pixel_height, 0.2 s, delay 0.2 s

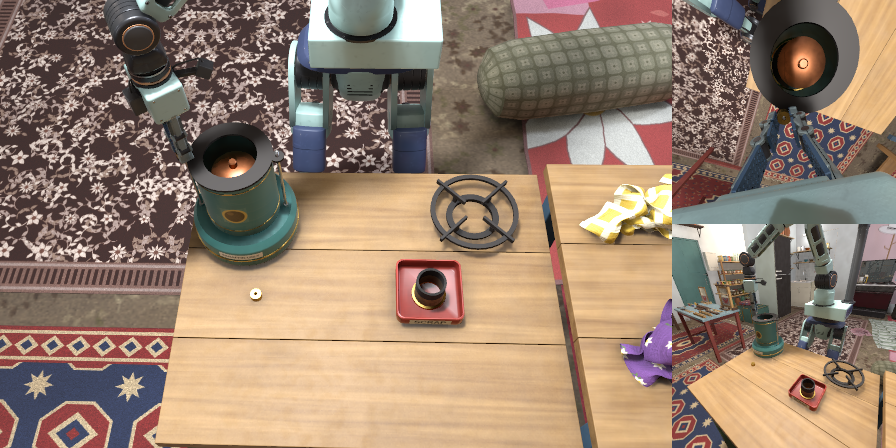R -303 870 692, 0 100 0, 55 0 -83, 20. Base. Camera 1134, -2 86 52, 100 3 0

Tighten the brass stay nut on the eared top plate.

R180146264500510500480 B500500500
